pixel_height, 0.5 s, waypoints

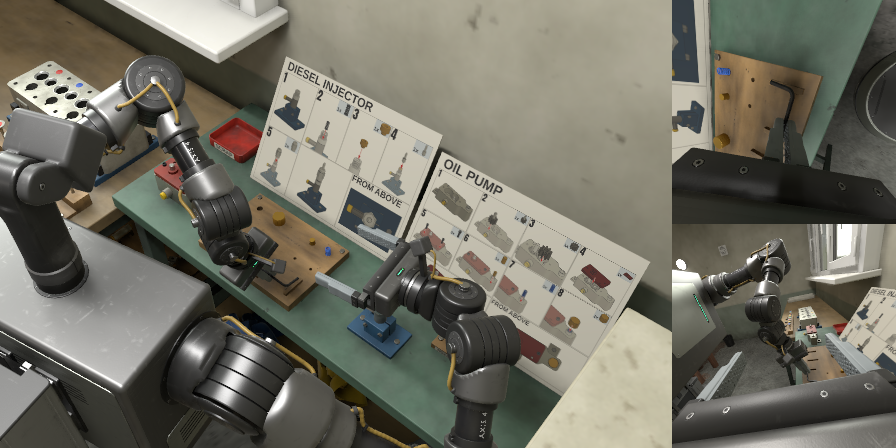R 6 896 747, -82 7 57, 57 -2 82, 110. L -148 1142 905, 29 90 33, -59 44 -68, 4. Camera 1191, -1 74 67, 100 1 0

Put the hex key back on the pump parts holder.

R344254295 L267276038500500500510
